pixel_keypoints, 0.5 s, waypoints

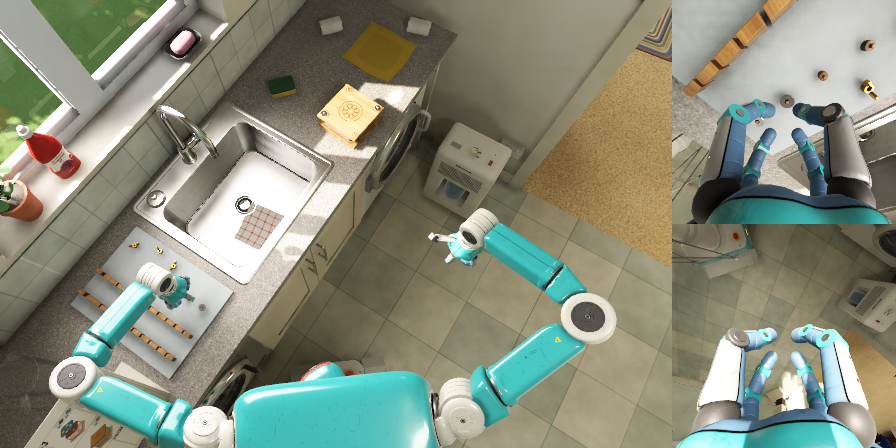R 338 83 1251, 2 35 94, 81 -56 19, 26, tips 0 -20 123, 20 0 123, 0 20 123, -20 0 123. L -469 216 1385, 2 34 94, -91 -38 16, 31, tips 0 22 123, 22 0 123, 0 -22 123, -22 0 123. Base. Camera 1438, -3 -35 -93

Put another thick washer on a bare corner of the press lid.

R631523500613552499628535501t500501499i500500500m500500500r500500500 L338595537346603534358611535t500499499i500500500m500500500r500500500 B500500500
